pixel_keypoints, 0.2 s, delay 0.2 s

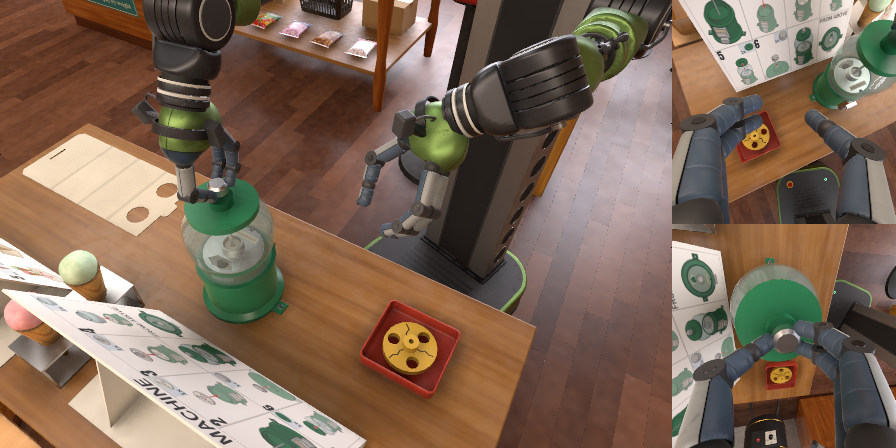R -171 -54 660, 7 55 83, 38 -79 49, 18, tips 0 -18 143, 12 18 145, -12 17 145. L 57 -16 591, -53 76 37, -52 -64 57, 44, tips 0 31 145, 12 -30 147, -12 -30 147. Base. Camera 1502, 0 -67 -75

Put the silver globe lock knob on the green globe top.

R351346494375448500384429490t500508497i500492497m500493498 L600362500528455502559505497t500500500i500500500m500500500 B500500500
